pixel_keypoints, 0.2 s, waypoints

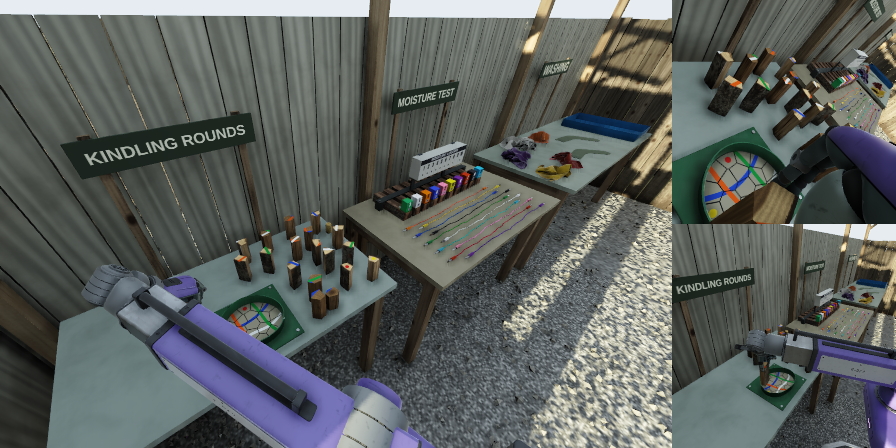R -404 223 742, 1 80 60, 57 -50 66, 37, tips 15 16 122, 24 66 123, 6 69 123, -8 29 64, -17 31 56. Base. Head -52 37. Camera 893, 0 -79 -61

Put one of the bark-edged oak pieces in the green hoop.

R338574498347627505361611492t504539486i497478493m499480492r500501499l500500502 B483507459
